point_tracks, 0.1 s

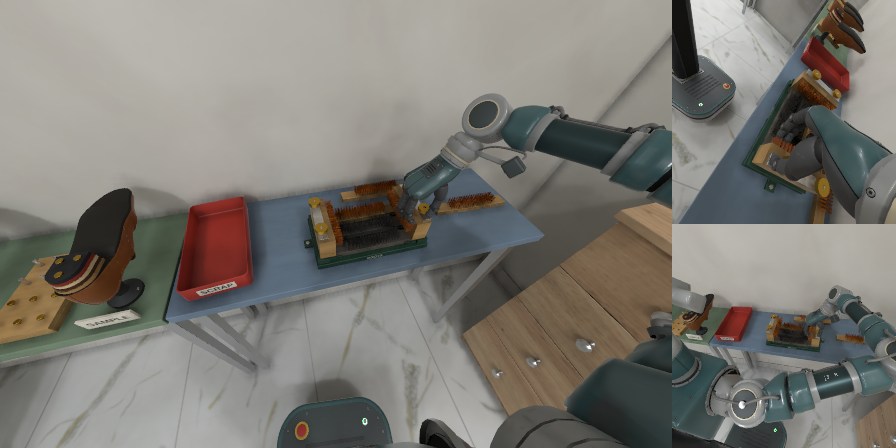R 199 -22 530, 13 63 76, -96 26 -5, 30, tips 18 26 124, 24 70 125, 7 71 125, -10 40 66, -21 39 59. Base. Camera 1298, 0 -67 -75
0: (428.5, 172.9, 0.439)
1: (429.0, 210.9, 0.531)
2: (409.1, 216.3, 0.529)
3: (0.018, 0.026, 0.124)
4: (0.024, 0.070, 0.125)
5: (0.007, 0.071, 0.125)
6: (-0.010, 0.040, 0.066)
7: (-0.021, 0.039, 0.059)
base: (0.000, 0.000, 0.000)

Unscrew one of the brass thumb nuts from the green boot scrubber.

0: (440.0, 165.4, 0.452)
1: (433.6, 205.8, 0.546)
2: (413.3, 209.6, 0.539)
3: (0.016, 0.021, 0.125)
6: (-0.010, 0.040, 0.065)
